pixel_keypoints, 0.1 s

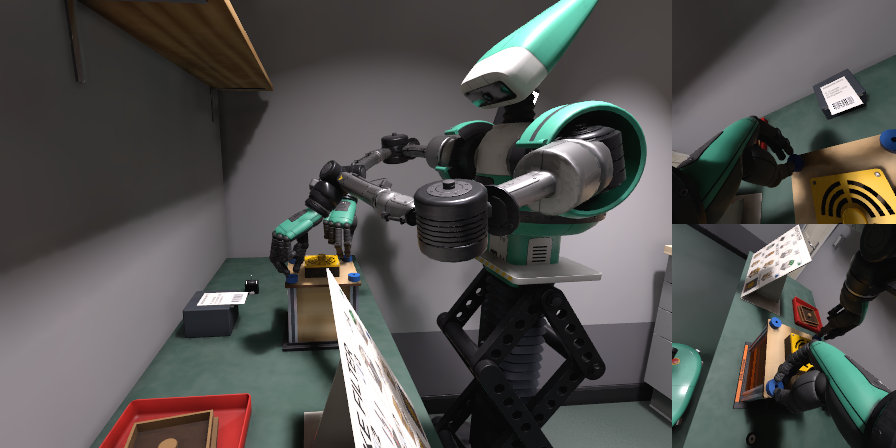R 27 74 936, 1 98 22, -32 21 -92, 9, tips 13 33 125, 23 53 124, 7 61 127, -10 40 66, -21 39 60. L -100 96 787, -1 97 23, 93 -8 36, 8, tips 15 -36 125, 24 -58 125, 6 -59 125, -10 -40 66, -22 -39 59. Base. Camera 450, 0 -98 -21

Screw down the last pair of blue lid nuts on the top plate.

R509473501512539496508542505t504506498i503515504m500498499r500500500l500500500 L453493505461570507447573500t500500500i500500500m500500500r500500500l500500500 B500500500
